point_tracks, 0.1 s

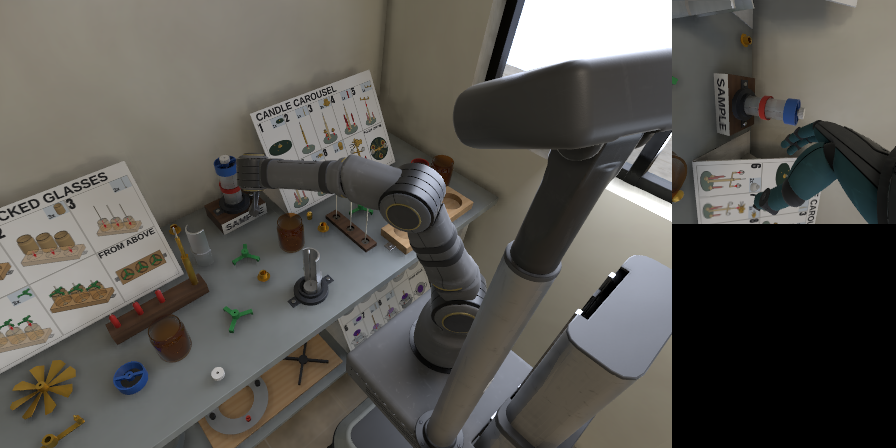R -171 -115 993, 41 9 91, -81 -42 40, 64, tips 13 1 104, 18 78 106, 3 77 106. Base. Camera 816, 0 -71 -71
0: (233.1, 165.1, 0.884)
1: (277.6, 182.2, 0.976)
2: (251.8, 169.4, 1.010)
3: (0.013, 0.001, 0.104)
4: (0.018, 0.078, 0.106)
5: (0.003, 0.077, 0.106)
base: (0.000, 0.000, 0.000)

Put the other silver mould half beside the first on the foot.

0: (213.8, 168.4, 0.862)
1: (256.0, 191.4, 0.960)
2: (227.8, 180.1, 0.988)
4: (0.017, 0.078, 0.105)
5: (0.003, 0.078, 0.105)
